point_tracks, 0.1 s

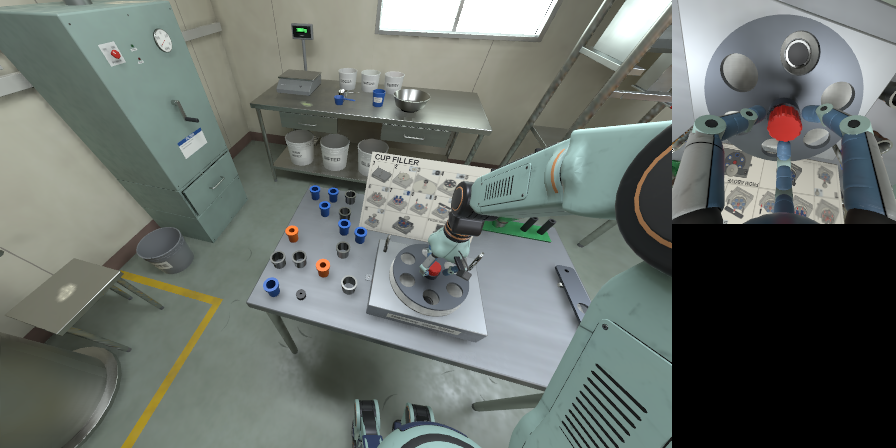R 279 120 635, 0 66 75, -87 -38 33, 48, tips 0 -32 147, 28 16 146, -28 16 147. Base. Camera 706, 0 -66 -75
0: (450.0, 239.8, 0.545)
1: (445.9, 270.7, 0.624)
2: (421.6, 260.2, 0.646)
3: (0.000, -0.032, 0.147)
4: (0.028, 0.016, 0.146)
5: (-0.028, 0.016, 0.147)
base: (0.000, 0.000, 0.000)

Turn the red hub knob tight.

0: (450.0, 239.9, 0.545)
1: (442.0, 269.1, 0.627)
2: (425.1, 261.7, 0.643)
3: (0.000, -0.022, 0.145)
4: (0.018, 0.011, 0.145)
5: (-0.018, 0.010, 0.145)
